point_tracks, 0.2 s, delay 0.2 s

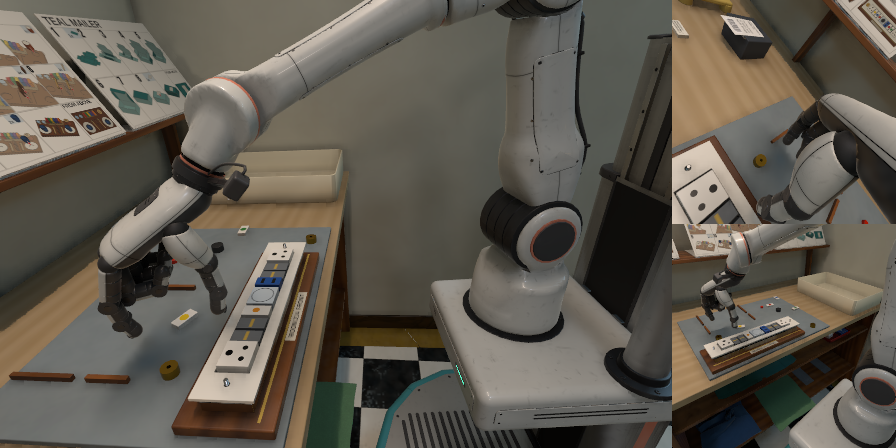R -232 128 499, 6 89 46, -94 21 -28, 63, tips 21 5 177, 21 117 178, 9 62 105, -14 57 94, -31 55 84. Base. Camera 429, -6 -89 -45
0: (143.7, 240.4, 0.443)
1: (201.1, 305.7, 0.510)
2: (137.9, 322.7, 0.487)
3: (0.021, 0.005, 0.177)
4: (0.021, 0.117, 0.178)
5: (0.009, 0.062, 0.105)
6: (-0.014, 0.057, 0.094)
7: (-0.031, 0.055, 0.084)
base: (0.000, 0.000, 0.000)

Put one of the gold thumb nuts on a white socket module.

0: (133.1, 276.1, 0.450)
1: (181.3, 338.7, 0.513)
2: (137.3, 353.4, 0.493)
3: (0.021, 0.022, 0.177)
4: (0.021, 0.097, 0.178)
7: (-0.030, 0.055, 0.084)
